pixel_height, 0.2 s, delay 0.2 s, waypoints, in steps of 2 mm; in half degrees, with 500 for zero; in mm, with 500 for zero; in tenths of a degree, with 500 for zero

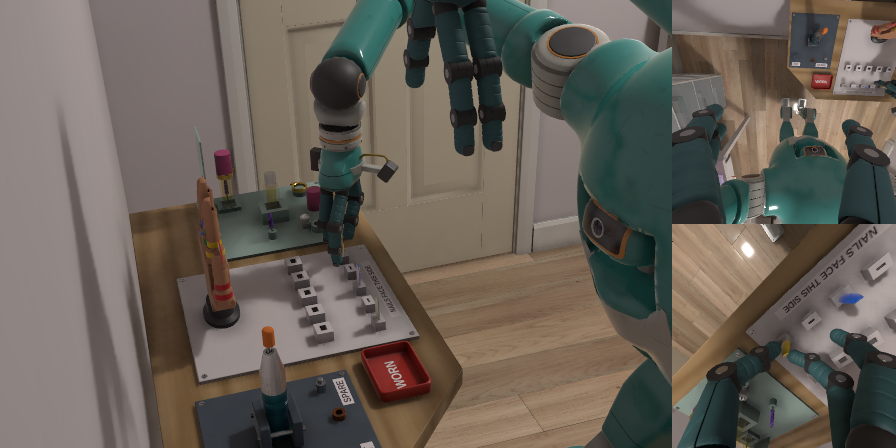R -20 652 1133, 0 100 1, -40 1 -92, 29, tips 0 -11 144, 12 58 147, -12 11 145. L 76 276 697, 0 100 0, -25 0 97, 126, tips 0 75 145, 12 -74 147, -12 -74 147. Base. Camera 1484, -3 49 87, 100 5 0

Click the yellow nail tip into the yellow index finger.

R344233417500500501495t500504500i500500500m500498500 L443098604500500500500 B500500500
